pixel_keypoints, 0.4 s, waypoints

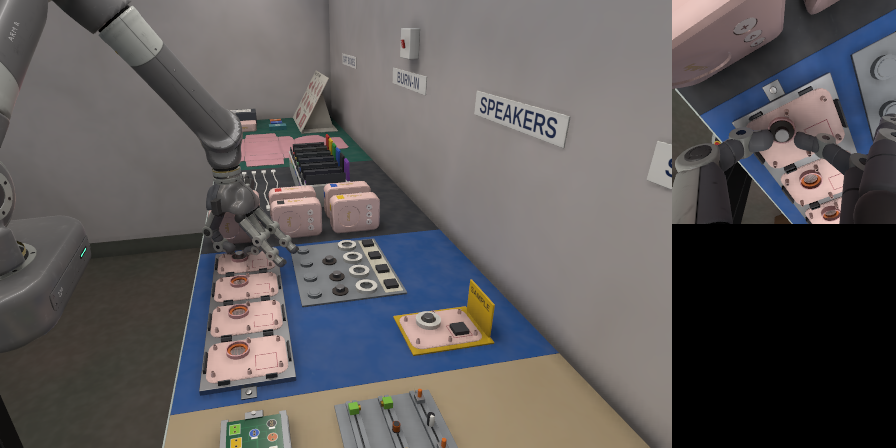R -222 67 1026, 6 91 40, 94 8 -32, 24, tips 0 -25 158, 30 122 159, 0 22 160, -30 120 161. Base. Camera 1307, -2 -91 -41

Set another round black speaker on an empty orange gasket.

R419453488416525489436528487t500500500i500503497m500500500r500504497 B500500500
